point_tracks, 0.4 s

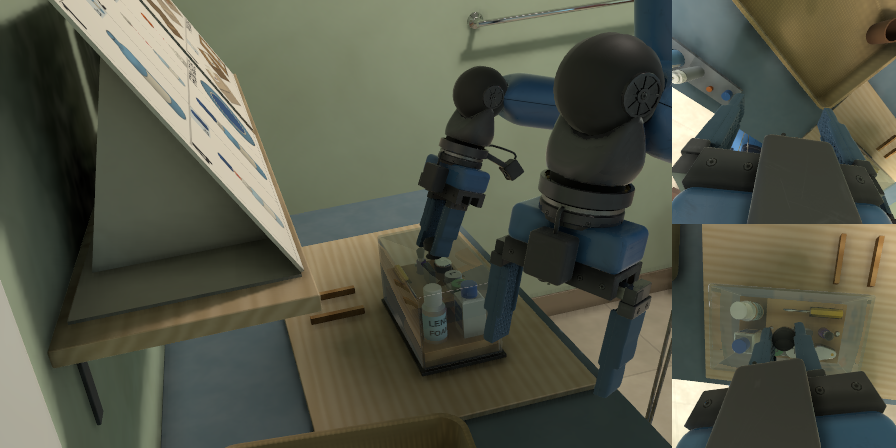R 143 29 1007, -26 94 23, -44 -32 84, 27. L 182 107 583, -8 93 35, -69 -30 65, 94. Base. Camera 1412, -12 -90 -41
0: (457.4, 164.0, 0.980)
1: (442.3, 248.4, 0.987)
2: (424.2, 237.3, 1.026)
10: (578.1, 216.4, 0.541)
11: (492.8, 322.2, 0.620)
12: (614.1, 379.4, 0.546)
base: (0.000, 0.000, 0.000)

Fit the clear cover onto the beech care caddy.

0: (457.0, 164.4, 0.980)
1: (444.1, 250.1, 0.983)
2: (422.2, 236.7, 1.031)
10: (578.6, 216.3, 0.541)
11: (493.1, 322.1, 0.620)
12: (614.6, 379.3, 0.546)
